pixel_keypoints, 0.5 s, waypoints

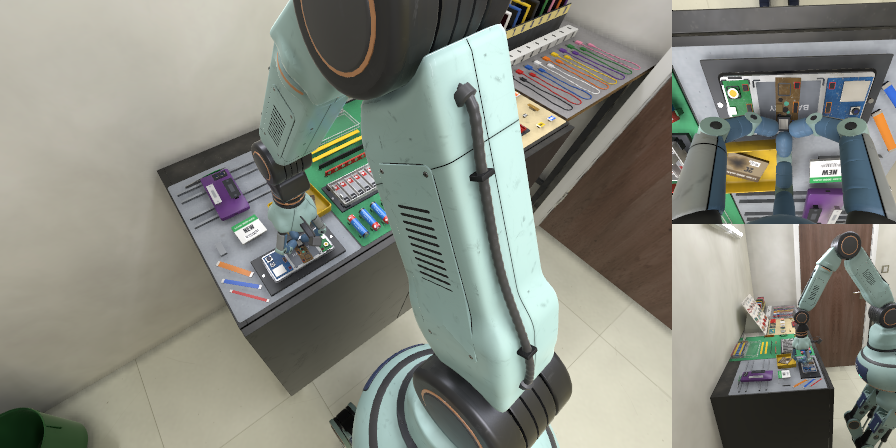R -86 37 727, 0 58 82, -100 4 -3, 8, tips 0 -16 133, 12 8 132, -5 3 131. Camera 643, 0 -57 -82

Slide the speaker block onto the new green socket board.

R454469488465520490455520490t500503499i498498498m500500501
